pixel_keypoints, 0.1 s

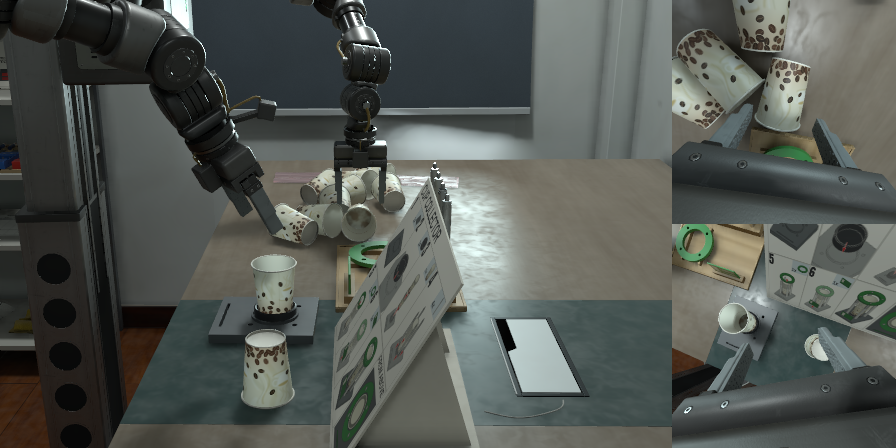R -112 -13 1196, 40 76 51, 52 27 -81, 86. L 53 -57 1793, 1 94 33, 100 -1 -2, 79. Base. Camera 625, -1 -94 -33

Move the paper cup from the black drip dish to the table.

R379401516402477519442502528 L523377500 B500500500
